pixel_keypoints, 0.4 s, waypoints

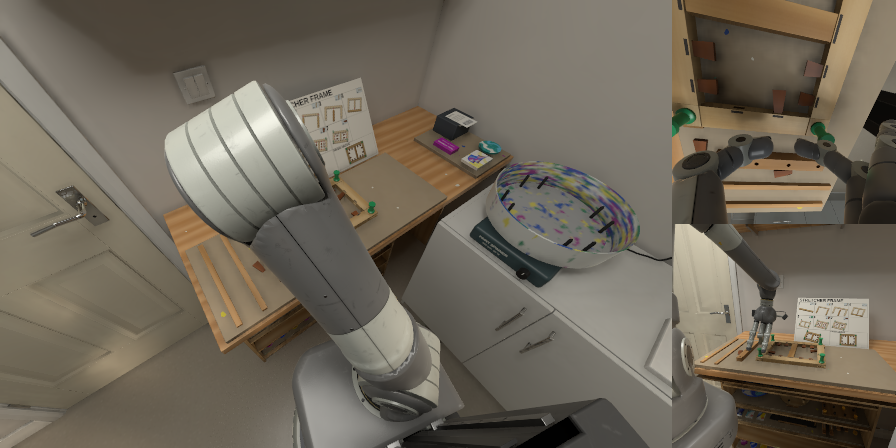R -139 21 773, -1 73 68, 67 51 -53, 24, tips 0 -25 158, 30 122 160, 0 23 160, -30 122 159. Camera 690, 0 -63 -78

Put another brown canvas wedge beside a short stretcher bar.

R419499435422531458437551447t500488500i500504497m500512500r500502498
